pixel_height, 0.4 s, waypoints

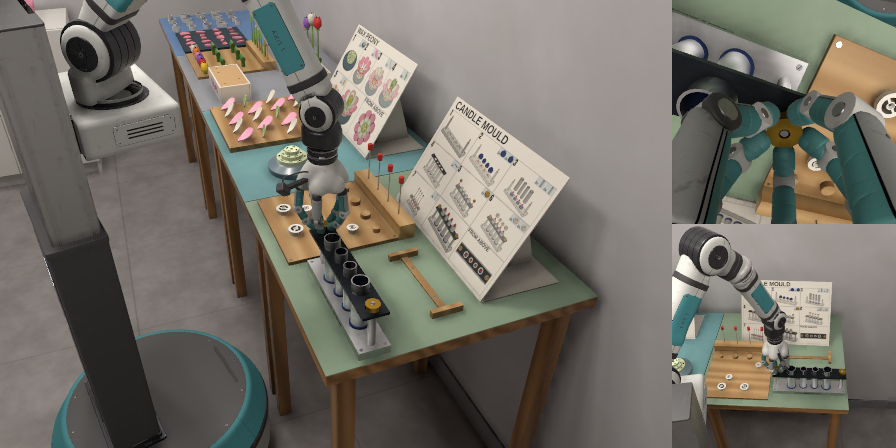R -29 686 1015, 0 100 0, 22 0 98, 22, tips 0 -19 147, 18 -7 146, 12 15 147, -11 15 146, -18 -5 146. Camera 799, 0 56 83, 100 0 0

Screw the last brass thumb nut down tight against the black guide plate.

R322221113500598500485t500509496i489506494m491489493r507491495l512503495
